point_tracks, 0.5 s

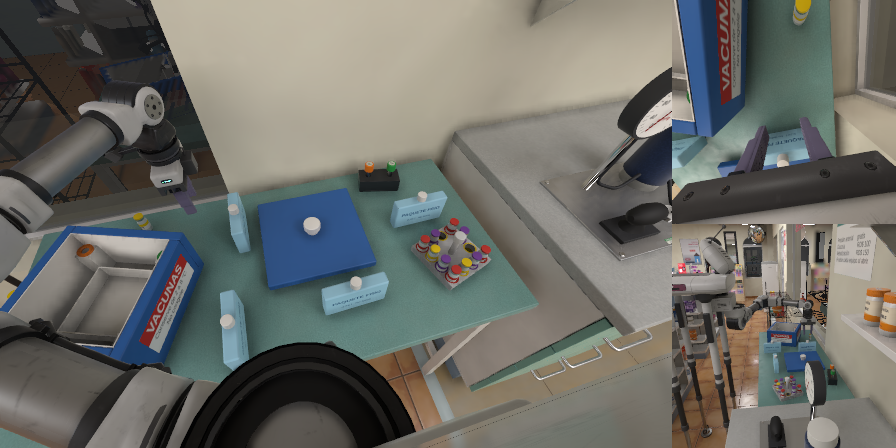R -321 -53 646, 1 62 79, -30 -75 59, 44. Base. Head -16 52. Camera 598, 0 -62 -79
0: (163.6, 155.3, 0.551)
1: (189.1, 209.5, 0.627)
2: (188.9, 189.0, 0.665)
base: (0.000, 0.000, 0.000)
head: (-0.275, 0.905)

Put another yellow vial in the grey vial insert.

0: (97.1, 153.2, 0.559)
1: (130.3, 206.8, 0.635)
2: (133.3, 186.6, 0.672)
